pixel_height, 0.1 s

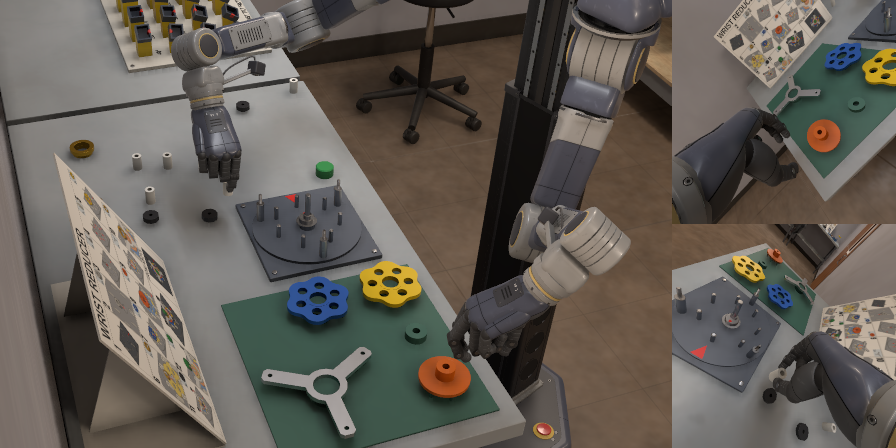R -155 1036 1402, -1 100 0, 37 1 -93, 4, tips 15 33 124, 16 61 125, 6 44 65, -9 41 57, -22 41 52. L 250 992 962, 0 100 0, 100 0 9, 41, tips 15 -19 124, 23 -75 125, 7 -75 126, -10 -40 66, -22 -39 60. Base. Camera 1125, 2 63 78, 100 -4 0

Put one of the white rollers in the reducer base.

R247181107500501500496t501510497i501489497m500500499r499501499l500500499 L484348133500500500499t500500500i500500500m500500500r500500499l500500499 B500500500
